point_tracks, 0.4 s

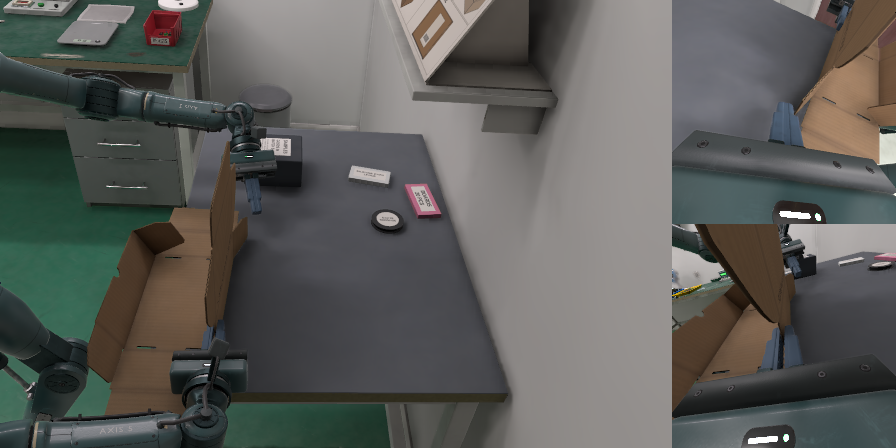R -200 174 934, -9 -52 85, 99 1 12, 4. L -167 -34 1178, 20 94 -27, -95 13 -28, 0. Base. Camera 1605, 8 -77 -63
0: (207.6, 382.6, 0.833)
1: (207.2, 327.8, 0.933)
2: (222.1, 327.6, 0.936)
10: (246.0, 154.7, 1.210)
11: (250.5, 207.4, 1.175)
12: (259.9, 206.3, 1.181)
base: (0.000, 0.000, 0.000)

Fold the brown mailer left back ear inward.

0: (207.8, 386.1, 0.840)
1: (209.1, 332.3, 0.942)
2: (221.2, 332.2, 0.944)
10: (238.4, 172.9, 1.192)
11: (240.9, 225.3, 1.146)
12: (250.9, 224.3, 1.151)
